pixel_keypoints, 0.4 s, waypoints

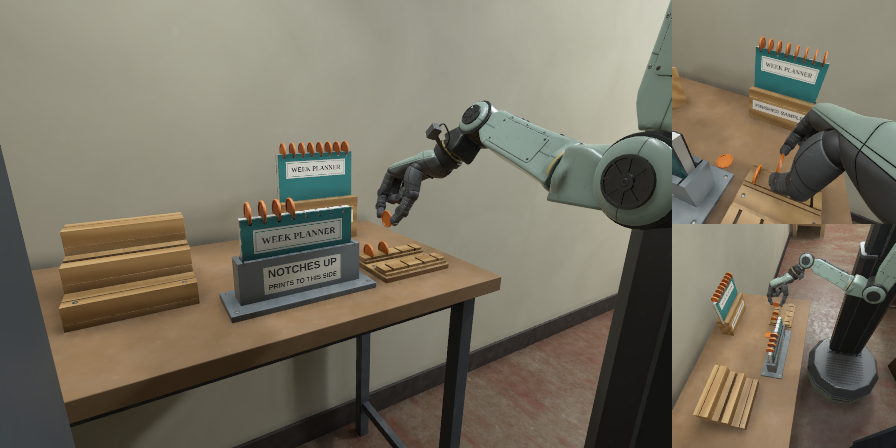R 116 -22 811, -40 91 11, -46 -31 84, 18, tips 19 29 148, 20 80 150, 8 53 79, -13 49 71. Base. Camera 1112, -1 -96 -27

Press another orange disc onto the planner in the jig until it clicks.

R551372416530455424524451411t500510498i501491498m500501497r500501497 B500500500
